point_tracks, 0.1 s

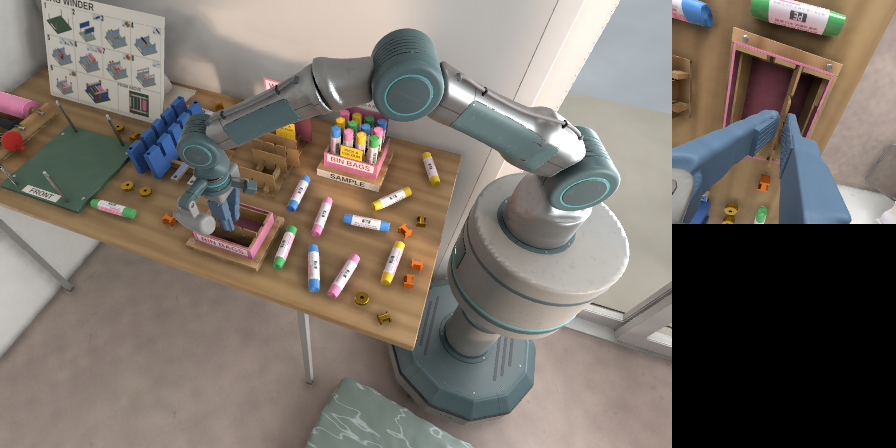R -250 -2 933, -2 60 80, -34 75 -57, 8. Base. Camera 827, 2 -59 -80
0: (215.9, 187.3, 0.837)
1: (229.9, 217.5, 0.941)
2: (223.9, 226.6, 0.925)
base: (0.000, 0.000, 0.000)

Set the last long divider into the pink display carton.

0: (217.4, 172.1, 0.826)
1: (231.5, 204.2, 0.930)
2: (225.3, 213.4, 0.914)
